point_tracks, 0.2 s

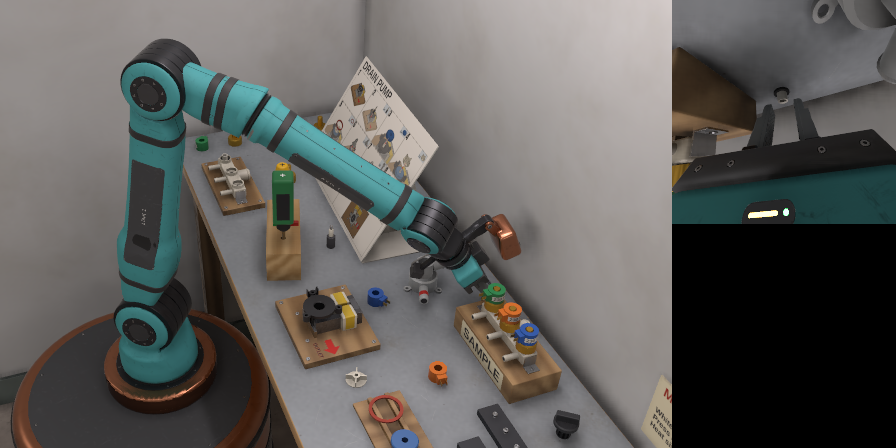R 302 129 1633, 59 56 58, -21 -59 78, 28. Camera 1112, 2 -80 -60
0: (456.4, 255.3, 1.563)
1: (491.0, 295.7, 1.614)
2: (482.4, 280.0, 1.651)

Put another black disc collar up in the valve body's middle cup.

0: (455.6, 258.4, 1.567)
1: (490.1, 298.7, 1.618)
2: (481.6, 282.9, 1.656)
